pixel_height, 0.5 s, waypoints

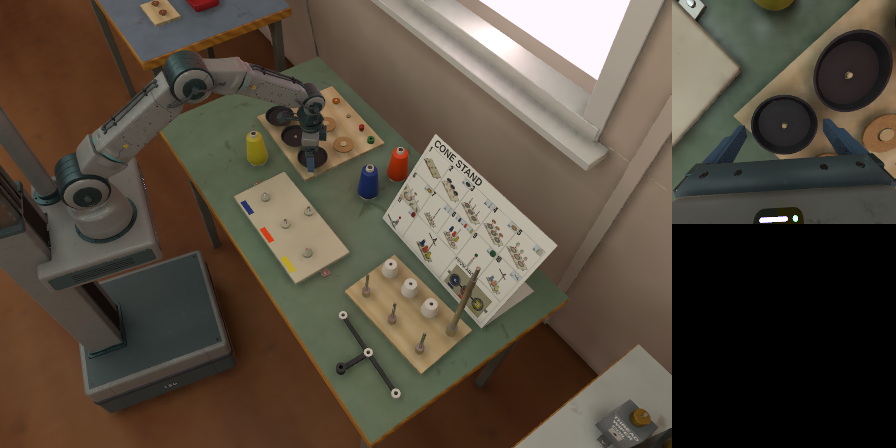R -75 1192 1109, 0 100 1, 7 -1 100, 110. Base. Camera 1236, 0 82 58, 100 0 0

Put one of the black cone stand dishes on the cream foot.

R312155034500500500460
